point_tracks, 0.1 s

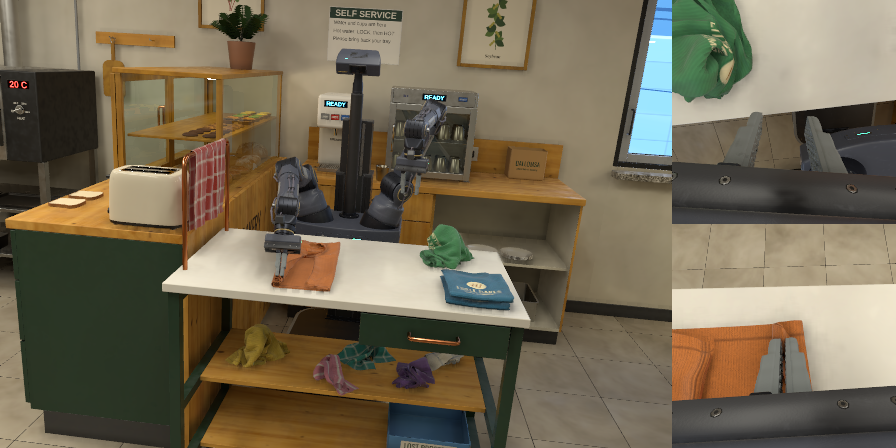R -172 151 1812, -7 91 -40, -100 -7 2, 3. L 269 -122 2157, -6 96 27, -95 -14 29, 40. Base. Camera 1452, 6 -96 -27
0: (282.8, 236.0, 1.860)
1: (282.5, 272.4, 1.812)
2: (275.1, 271.9, 1.812)
10: (411.9, 157.0, 2.125)
11: (400.7, 188.6, 2.166)
12: (416.9, 190.7, 2.149)
base: (0.000, 0.000, 0.000)

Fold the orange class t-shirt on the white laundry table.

0: (285.8, 236.2, 1.860)
1: (286.4, 272.7, 1.812)
2: (277.3, 272.1, 1.812)
10: (411.8, 157.0, 2.125)
11: (400.6, 188.6, 2.166)
12: (416.8, 190.7, 2.149)
